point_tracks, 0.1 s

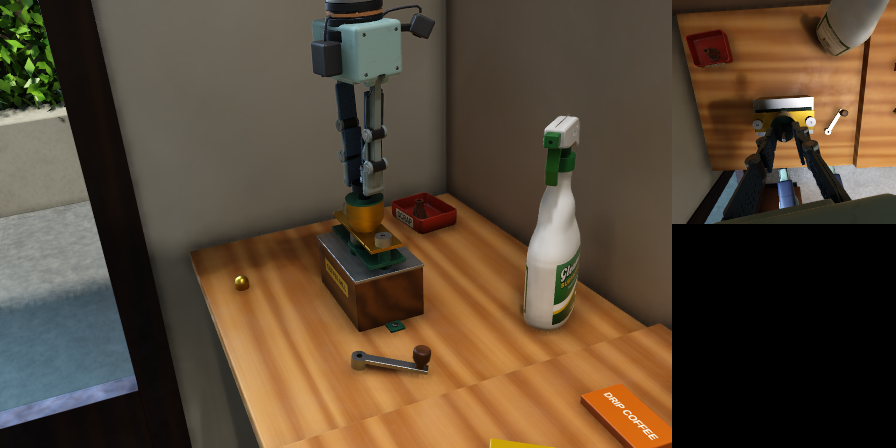R 33 -64 796, 7 90 43, 54 33 -78, 28. Base. Camera 466, -7 -90 -43
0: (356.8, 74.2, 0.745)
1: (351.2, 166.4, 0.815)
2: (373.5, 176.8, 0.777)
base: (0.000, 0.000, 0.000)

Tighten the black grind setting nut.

0: (355.8, 74.0, 0.746)
1: (348.8, 165.5, 0.819)
2: (375.8, 177.6, 0.773)
